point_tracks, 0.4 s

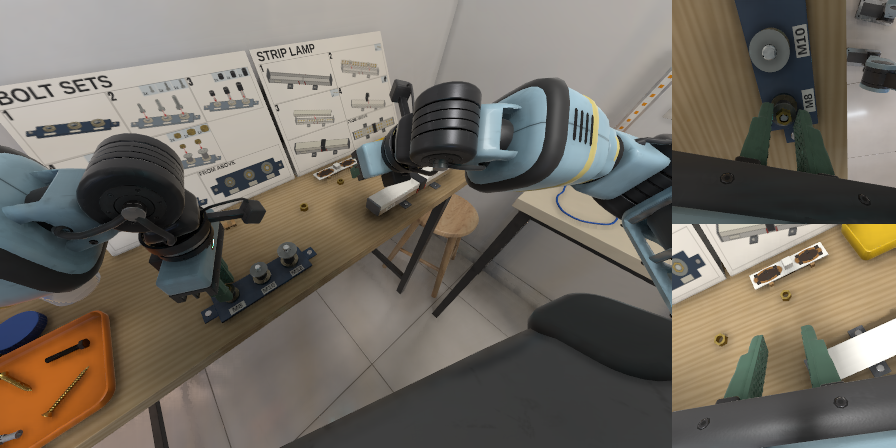R 59 -109 451, -30 -1 95, 91 -30 28, 33. L -181 101 364, 1 67 74, 25 72 -65, 21. Base. Head -20 48. Camera 1179, 0 -67 -74
0: (398.1, 151.2, 0.337)
1: (352.4, 171.7, 0.443)
2: (375.5, 165.7, 0.459)
10: (186.3, 239.8, 0.275)
11: (222.4, 297.1, 0.351)
12: (224.4, 274.2, 0.378)
base: (0.000, 0.000, 0.000)
head: (-0.349, 0.839)

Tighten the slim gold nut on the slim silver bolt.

0: (398.1, 151.2, 0.337)
1: (352.3, 171.8, 0.443)
2: (375.5, 165.7, 0.459)
10: (185.8, 240.1, 0.274)
11: (233.5, 289.9, 0.358)
12: (213.0, 281.3, 0.369)
